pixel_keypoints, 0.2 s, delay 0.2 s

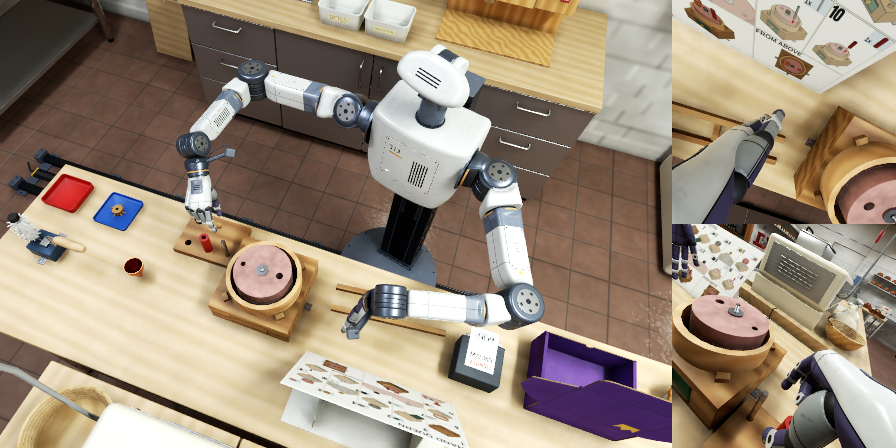R -348 -10 1316, 17 69 70, -3 72 -70, 32, tips 15 15 125, 15 79 126, 7 44 74, -10 40 66, -22 39 59. L 4 190 1172, -67 -33 66, -27 -73 -63, 29, tips 56 -104 74, 27 -144 97, 5 -153 102, -18 -145 97, -39 -123 85. Base. Camera 2134, 4 -52 -85

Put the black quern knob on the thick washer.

R355447543364477545370491557t500500500i500500500m500500499r500500500l500500500 L534640500498600502503616498t501501501i500500500r500500501l500500500 B500500500
